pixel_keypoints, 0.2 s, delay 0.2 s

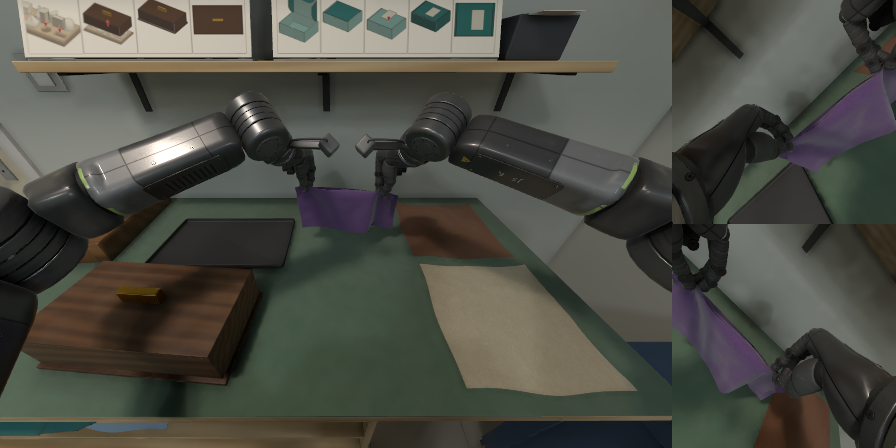R 114 -86 538, 1 65 76, -19 -74 64, 0, tips 17 33 125, 26 47 125, 6 46 125, -10 43 56, -22 42 51. L -76 -90 538, 0 64 76, -21 75 -63, 0, tips 17 -46 125, 24 -61 125, 9 -59 126, -10 -43 56, -22 -41 51. Base. Head 0 26. Camera 410, 0 -81 -59

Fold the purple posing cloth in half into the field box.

R556364418546442439544433439t502532486i493488494m499485491r500500500l500500500 L453362414460440437464432437t502468484i497515494m496519490r500501500l501501500 B500500500
